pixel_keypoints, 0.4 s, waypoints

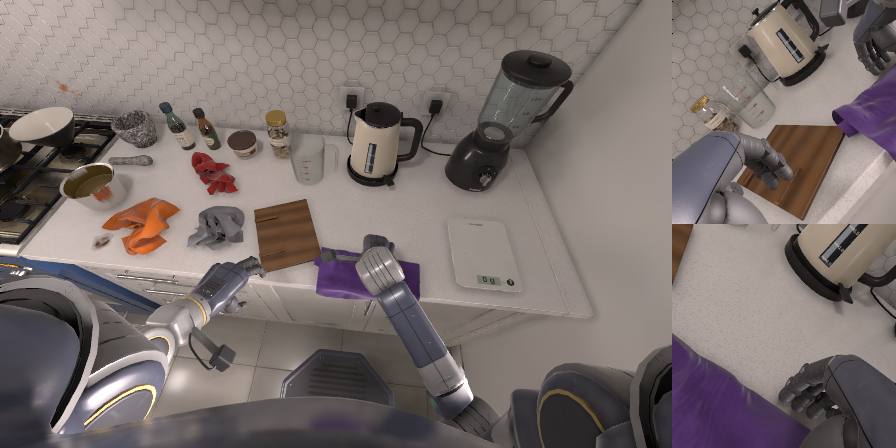R 86 103 691, 0 55 83, 19 -82 54, 65, tips 15 8 124, 21 88 126, 4 88 125, -13 88 121, -28 90 109. L -189 143 563, 11 33 94, -38 89 -26, 59, tips 15 -10 124, 24 -84 125, 6 -84 125, -10 -40 66, -21 -39 59. Base. Head 6 57. Camera 1095, 0 -54 -84

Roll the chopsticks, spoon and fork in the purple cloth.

R536525514528581509532535514t500498500i500500500m500500500r500500500l500500500 L386586500405623498423568502t500500500i500501500m500500500r500500499l500500500 B500500500
